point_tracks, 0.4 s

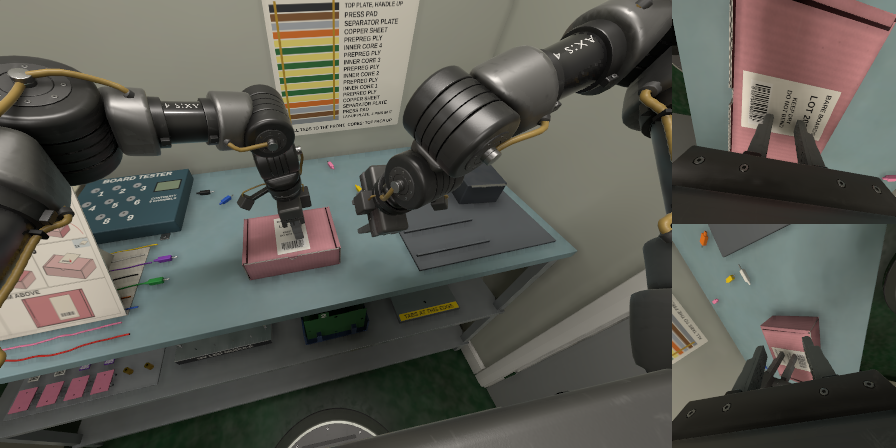R 51 -18 517, -28 21 93, 18 97 -17, 50. L -93 11 621, 8 65 76, -22 -73 65, 30. Base. Head -10 47. Camera 541, 0 -68 -73
0: (388.8, 195.5, 0.405)
1: (357.0, 197.7, 0.523)
2: (363.8, 231.0, 0.511)
10: (285.7, 190.9, 0.530)
11: (295.6, 220.0, 0.638)
12: (298.1, 235.2, 0.605)
base: (0.000, 0.000, 0.000)
head: (-0.175, 0.820)

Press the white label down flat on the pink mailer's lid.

0: (387.4, 195.4, 0.405)
1: (356.2, 197.7, 0.523)
2: (362.9, 230.9, 0.511)
10: (284.0, 190.6, 0.530)
11: (294.2, 219.8, 0.637)
12: (296.7, 235.1, 0.604)
